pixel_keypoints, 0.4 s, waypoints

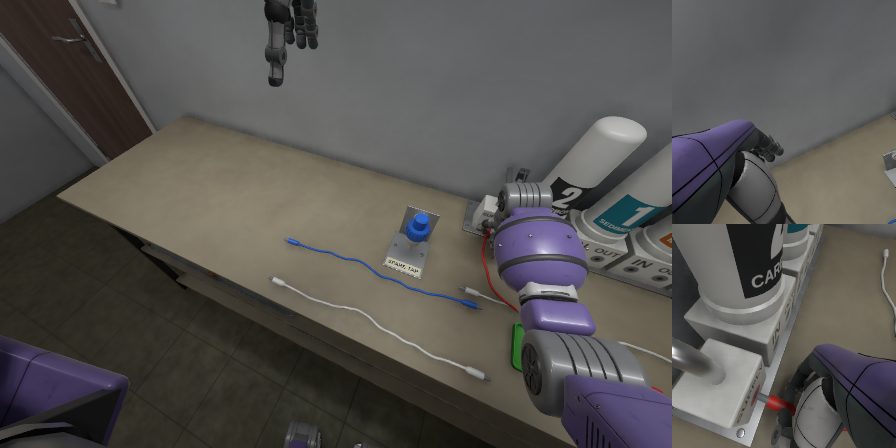R 394 30 680, -24 11 96, 79 60 12, 0, tips 17 36 106, 19 58 108, 6 45 62, -10 43 55. L -51 -206 309, 0 61 79, -24 77 -60, 96, tips 15 12 123, 21 -106 124, 4 -106 125, -13 -107 122. Base. Head 14 52. Camera 589, 0 -61 -79

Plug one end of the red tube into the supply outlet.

R687512503643516503646520502t504527479i507471473m500500500r500500500 L439084499 E500499
